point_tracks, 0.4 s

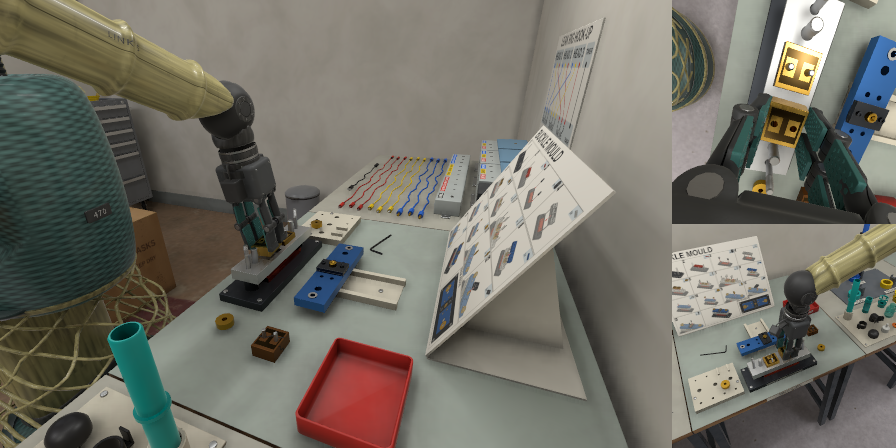R -136 23 632, 16 87 47, 92 5 -40, 38. Camera 372, -2 -91 -41
0: (245.2, 175.6, 0.576)
1: (250.9, 234.0, 0.643)
2: (276.1, 235.9, 0.620)

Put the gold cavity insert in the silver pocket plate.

0: (247.8, 178.2, 0.579)
1: (256.9, 237.7, 0.637)
2: (266.0, 238.9, 0.629)
